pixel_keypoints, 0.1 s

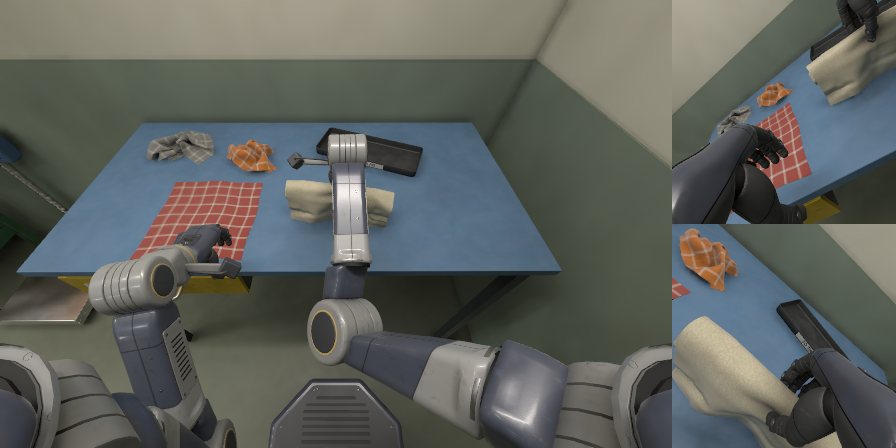R 5 -92 696, 0 61 79, -1 -79 61, 27, tips 17 27 125, 21 69 126, 4 68 126, -13 65 122, -27 64 109. L -249 74 558, -1 47 88, 7 88 -47, 60, tips 15 -9 124, 21 -84 125, 4 -84 125, -13 -85 121, -28 -87 109. Base. Head 0 52. Camera 1464, 0 -61 -79

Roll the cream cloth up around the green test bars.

R501395499501455505501443492t500524492i500487497m500492497r500497499l500500500 L361513500384573503389526497t500500500i500500500m500499500r500500500l500500500 B500500500
